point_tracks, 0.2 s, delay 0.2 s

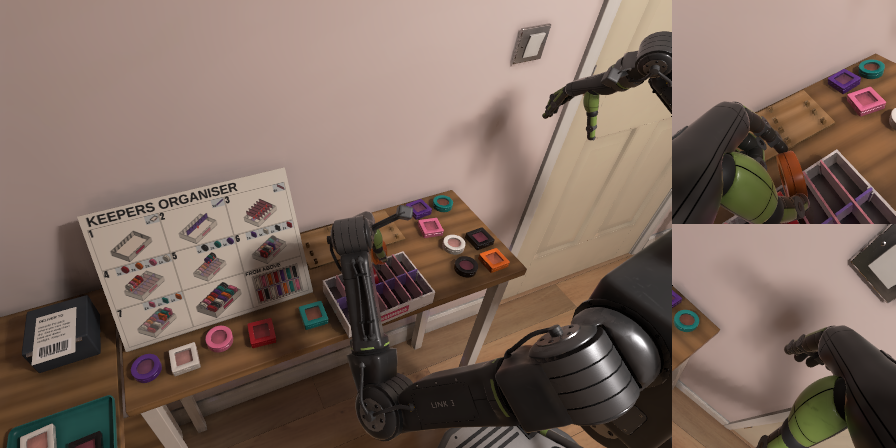R 544 -234 1032, 1 73 69, -54 -58 61, 96, tips 15 -12 123, 21 106 124, 4 106 125, -13 107 122, -28 104 102. L 97 50 993, 40 56 73, 22 71 -67, 30, tips 15 -15 124, 15 -75 125, 7 -45 63, -10 -42 56, -22 -42 51. Base. Camera 1621, -1 -73 -69
0: (587.8, 73.5, 0.949)
1: (590.2, 134.0, 0.996)
2: (547.2, 112.3, 1.067)
3: (0.015, -0.012, 0.123)
4: (0.021, 0.106, 0.124)
5: (0.004, 0.106, 0.125)
6: (-0.013, 0.107, 0.122)
7: (-0.028, 0.104, 0.102)
10: (358.8, 214.5, 0.906)
11: (381.3, 253.5, 0.976)
12: (374.9, 237.0, 1.010)
13: (0.015, -0.015, 0.124)
14: (0.015, -0.075, 0.125)
15: (0.007, -0.045, 0.063)
16: (-0.010, -0.042, 0.056)
17: (-0.022, -0.042, 0.051)
base: (0.000, 0.000, 0.000)

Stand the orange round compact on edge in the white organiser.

0: (587.8, 73.5, 0.949)
1: (590.1, 134.0, 0.996)
2: (547.2, 112.3, 1.067)
10: (329.8, 227.1, 0.889)
11: (363.9, 259.2, 0.956)
12: (357.1, 249.3, 0.982)
13: (0.016, -0.027, 0.123)
14: (0.016, -0.062, 0.123)
16: (-0.011, -0.043, 0.055)
17: (-0.021, -0.042, 0.051)
